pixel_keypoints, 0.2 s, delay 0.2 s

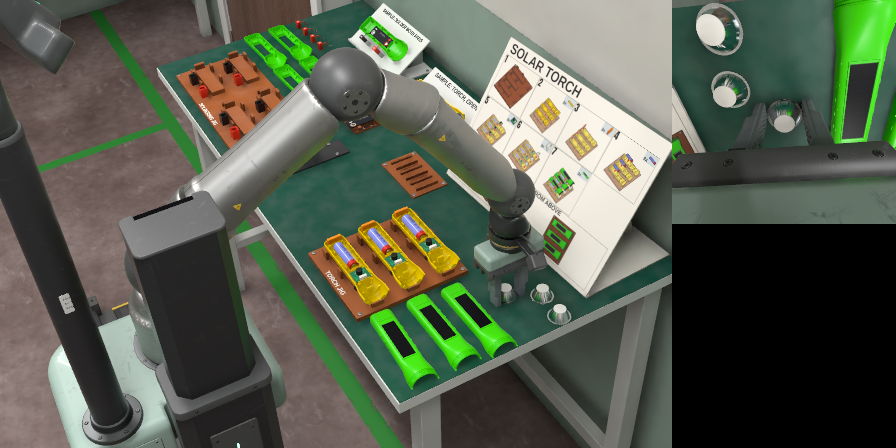R 298 120 1636, 10 76 64, -89 36 -29, 39. Camera 1206, -9 -75 -66

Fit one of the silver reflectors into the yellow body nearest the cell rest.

R665492486675562488649579488
